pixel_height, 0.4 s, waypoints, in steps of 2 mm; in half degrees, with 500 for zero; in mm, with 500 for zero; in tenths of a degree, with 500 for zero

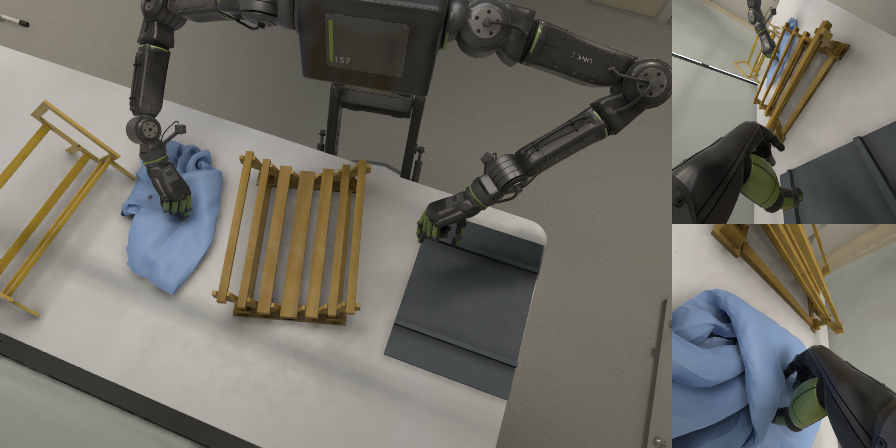R -429 1238 655, -27 91 -33, 79 1 -62, 27, tips 14 18 125, 15 77 125, 6 43 75, -10 40 67, -21 39 60. L 218 1118 514, -7 90 -43, 100 4 -9, 40, tips 15 -9 124, 14 -84 125, 6 -44 74, -10 -40 66, -21 -39 60. Base. Camera 2009, -1 90 44, 100 1 0

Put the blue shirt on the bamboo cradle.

R174209385500500500480t501507500i501492500m500500500r500500499l500500499 L440239445500500500499t500500500i500500500m500500500r500499500l500500500 B500500500
